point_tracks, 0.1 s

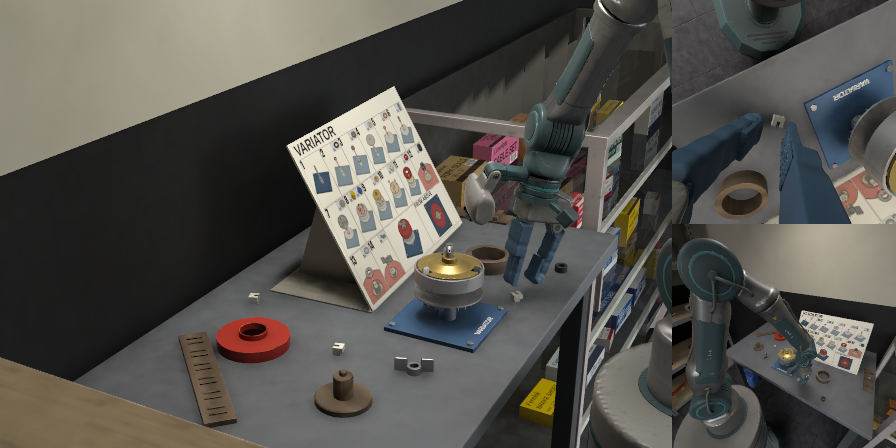R 293 85 1572, -19 93 31, -93 -7 -37, 26. Base. Camera 719, -1 -93 -38
0: (532.3, 206.5, 1.535)
1: (525.5, 275.7, 1.580)
2: (501.4, 274.3, 1.563)
base: (0.000, 0.000, 0.000)

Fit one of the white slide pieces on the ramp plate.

0: (532.5, 207.2, 1.536)
1: (525.7, 276.3, 1.582)
2: (501.8, 275.0, 1.565)
